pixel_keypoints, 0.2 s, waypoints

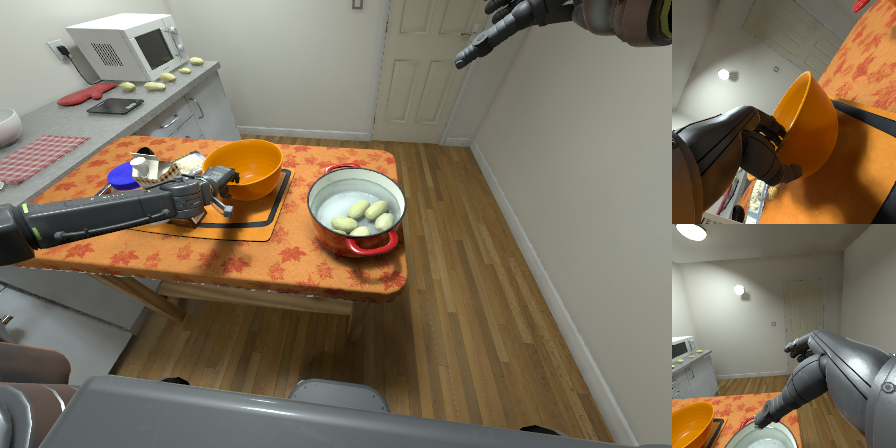R 148 -203 228, -59 -7 80, 45 -86 25, 81, tips 13 -10 103, 18 89 104, 3 90 105, -11 90 102, -24 88 86. L -304 -105 654, -15 20 97, -26 94 -23, 36, tips 13 -15 104, 18 -64 105, 3 -64 105, -10 -63 102, -23 -66 92. Camera 550, 0 -63 -77

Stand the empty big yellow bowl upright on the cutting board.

R863085497628251498656158498 L369398404381452414393409428t500519500i500482500m500482500r500483500l500484497
